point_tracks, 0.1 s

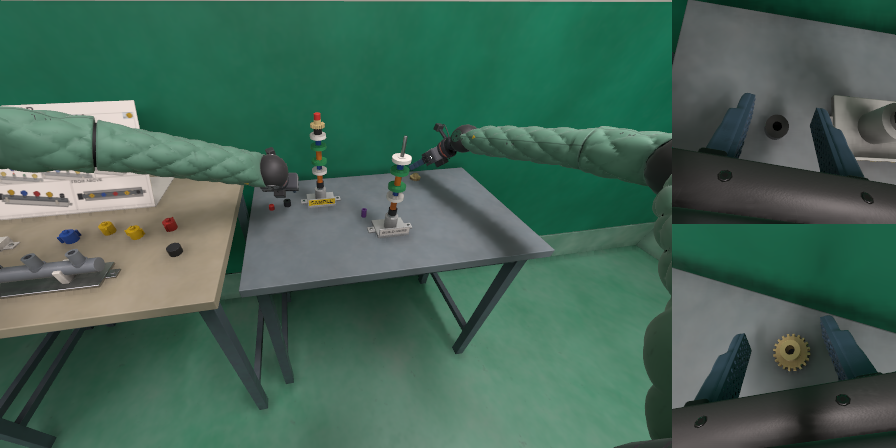R 329 -239 1034, -46 20 87, 76 -41 50, 64. L -174 -118 888, -3 9 100, 100 -3 3, 52. Camera 546, 0 -77 -64
0: (442.0, 149.7, 0.930)
1: (410.9, 166.3, 1.013)
2: (423.7, 160.1, 1.055)
10: (277.5, 179.7, 0.768)
11: (294.8, 188.3, 0.889)
12: (273.8, 188.9, 0.887)

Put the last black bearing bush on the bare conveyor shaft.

0: (442.0, 149.7, 0.930)
1: (410.9, 166.3, 1.013)
2: (423.7, 160.0, 1.055)
10: (277.8, 180.9, 0.771)
11: (294.9, 189.3, 0.892)
12: (274.0, 189.9, 0.890)
